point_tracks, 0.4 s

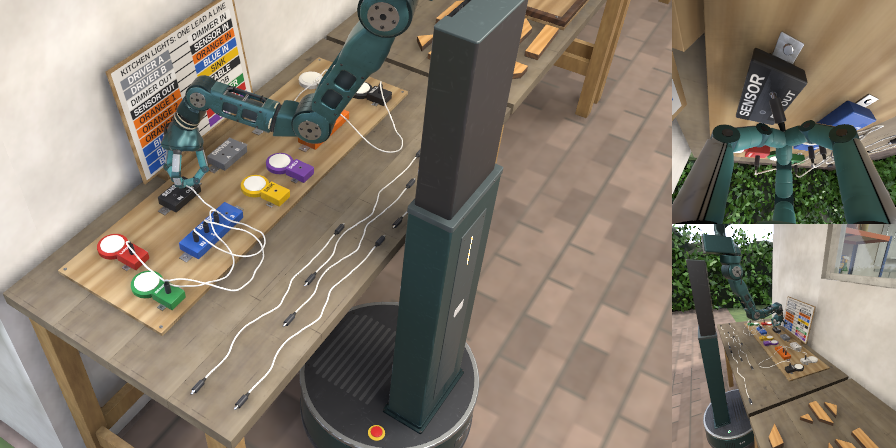R -367 -90 1877, -4 96 28, 80 20 -57, 0, tips 0 -5 136, 7 4 138, -7 4 138. Base. Camera 1346, 1 -70 -71
0: (181.4, 136.4, 1.843)
1: (179.5, 185.1, 1.882)
2: (185.3, 186.5, 1.871)
3: (0.000, -0.005, 0.136)
4: (0.007, 0.004, 0.138)
5: (-0.007, 0.004, 0.138)
base: (0.000, 0.000, 0.000)

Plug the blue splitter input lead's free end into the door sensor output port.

0: (180.2, 137.3, 1.826)
1: (174.6, 179.2, 1.899)
2: (187.7, 185.8, 1.876)
3: (0.000, 0.017, 0.115)
4: (-0.022, -0.013, 0.102)
5: (0.022, -0.013, 0.103)
